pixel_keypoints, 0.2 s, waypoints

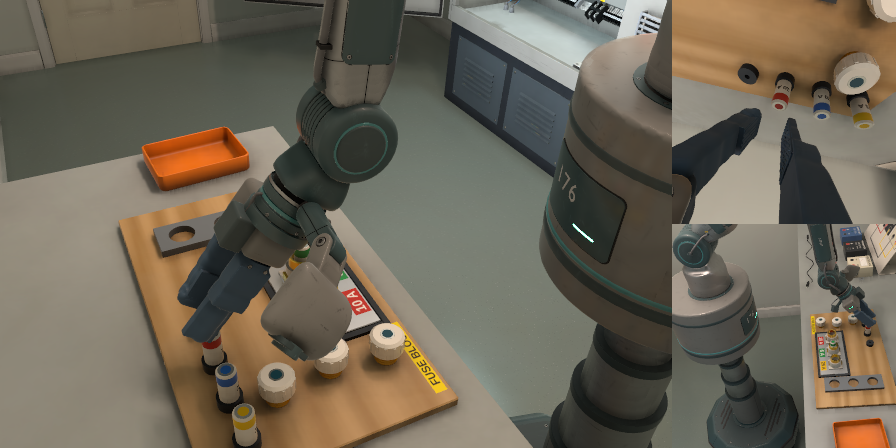R -136 102 655, -58 75 30, 34 56 -75, 30. Camera 566, 0 -80 -60

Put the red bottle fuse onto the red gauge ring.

R431525508
